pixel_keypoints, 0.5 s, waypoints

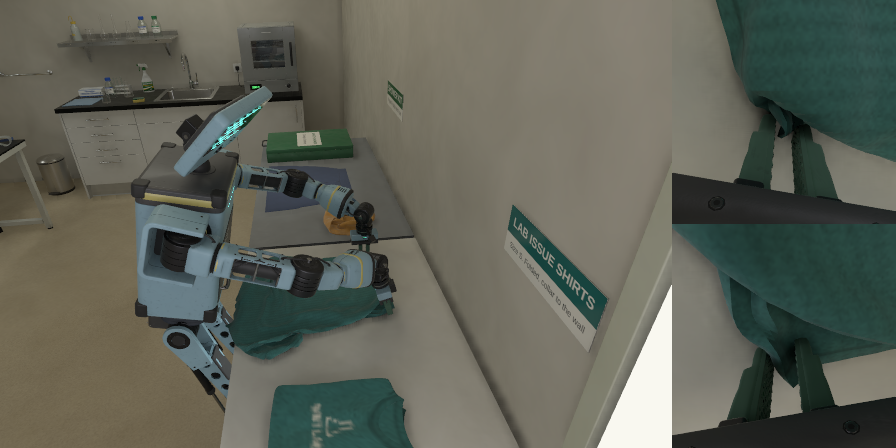R 188 301 1521, 29 82 50, -10 -49 87, 20. L 120 136 1820, 3 87 50, -99 7 -7, 15. Base. Camera 1042, -3 -87 -50

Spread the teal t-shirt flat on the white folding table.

R543587501552629504550621497 L527510501525547501530547501 B500500500
